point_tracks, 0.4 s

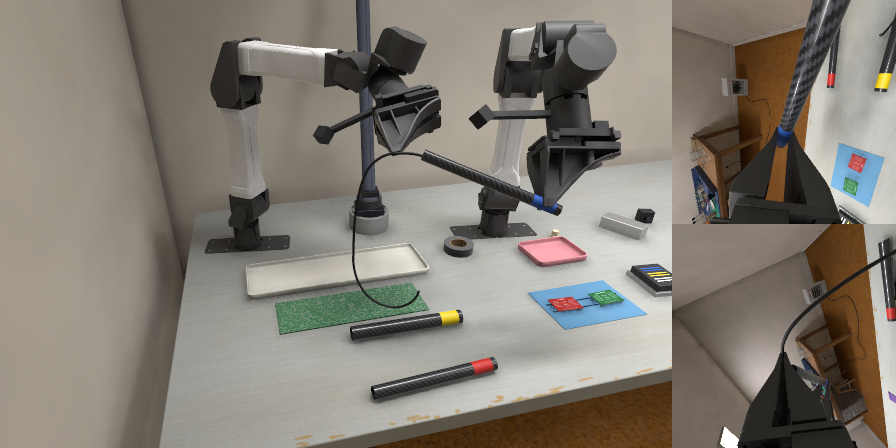R 83 -107 624, 22 65 -73, 17 71 69, 2. L 286 -32 601, -1 98 -20, 0 20 98, 15. Camera 1325, -3 -89 -46
0: (370.1, 108.9, 0.711)
1: (392.5, 141.7, 0.617)
2: (393.8, 154.2, 0.632)
10: (536.1, 118.0, 0.625)
11: (537.6, 202.6, 0.618)
12: (549.7, 196.1, 0.583)

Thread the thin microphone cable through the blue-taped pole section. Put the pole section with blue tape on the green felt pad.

0: (387.8, 97.6, 0.702)
1: (408.2, 130.3, 0.607)
2: (406.0, 142.8, 0.620)
10: (538.8, 103.6, 0.617)
11: (542.3, 187.9, 0.604)
12: (551.1, 182.4, 0.579)
